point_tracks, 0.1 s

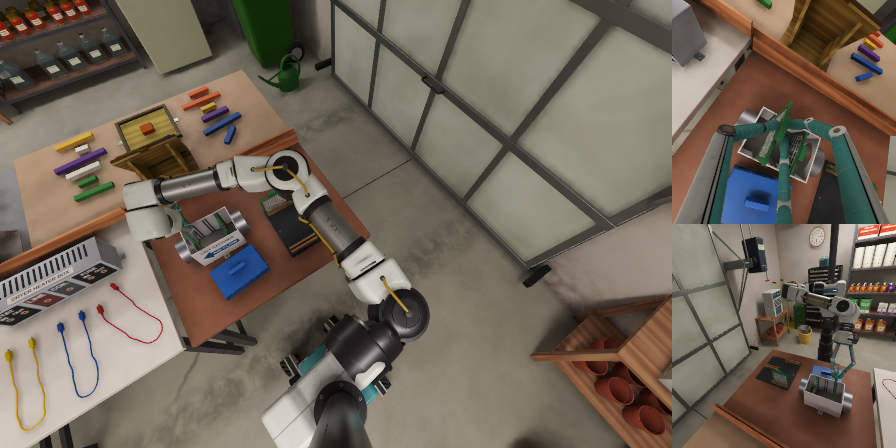R -526 -12 949, -28 -5 96, 84 -50 22, 14, tips 0 -13 201, 12 7 201, -11 7 201. Camera 1889, 0 -44 -90
0: (169.0, 220.9, 0.834)
1: (174.3, 221.8, 0.945)
2: (183.9, 216.8, 0.953)
3: (0.000, -0.013, 0.201)
4: (0.012, 0.007, 0.201)
5: (-0.011, 0.007, 0.201)

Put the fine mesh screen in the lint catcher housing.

0: (172.0, 224.3, 0.844)
1: (178.4, 223.1, 0.957)
2: (184.1, 220.1, 0.961)
3: (0.000, -0.005, 0.199)
4: (0.006, 0.002, 0.199)
5: (-0.006, 0.002, 0.199)
